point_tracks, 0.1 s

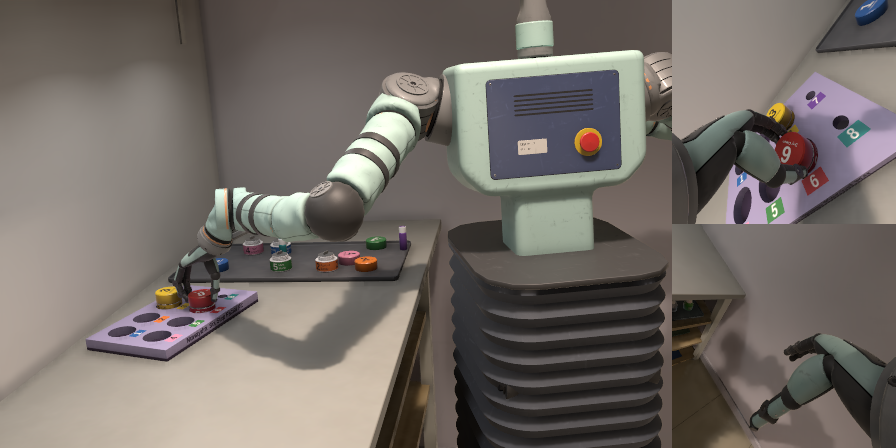R 489 -118 1820, 8 97 25, -7 -24 97, 81, tips 13 -10 103, 18 89 104, 3 90 105. L -259 138 1521, 8 97 25, 93 2 -38, 41, tips 15 -14 104, 20 -68 105, 5 -66 105. Base. Camera 544, -8 -96 -25
0: (547.2, 119.3, 1.791)
1: (555.1, 175.5, 1.772)
2: (540.8, 167.6, 1.869)
3: (0.013, -0.010, 0.103)
4: (0.018, 0.089, 0.104)
5: (0.003, 0.090, 0.105)
10: (192.4, 234.8, 1.491)
11: (213.8, 295.8, 1.509)
12: (186.6, 294.1, 1.532)
13: (0.015, -0.014, 0.104)
14: (0.020, -0.068, 0.105)
15: (0.005, -0.066, 0.105)
base: (0.000, 0.000, 0.000)

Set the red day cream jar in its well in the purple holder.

0: (546.3, 119.2, 1.791)
1: (554.3, 175.4, 1.772)
2: (540.0, 167.5, 1.870)
10: (192.3, 240.4, 1.493)
11: (206.5, 302.8, 1.505)
12: (193.7, 298.1, 1.539)
13: (0.018, -0.052, 0.089)
14: (0.018, -0.044, 0.100)
15: (0.005, -0.046, 0.098)
